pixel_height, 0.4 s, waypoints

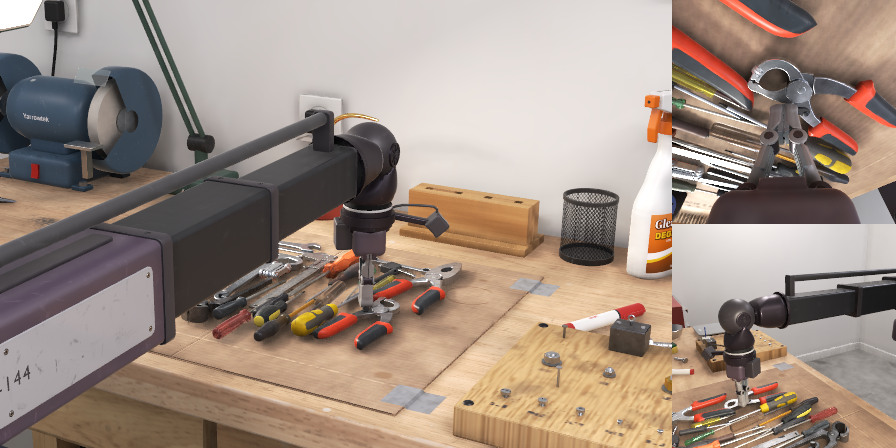R 45 536 1364, 0 100 0, 12 0 -99, 0. Camera 558, 0 30 95, 100 -1 0

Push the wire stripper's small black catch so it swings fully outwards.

R360297022500467500500
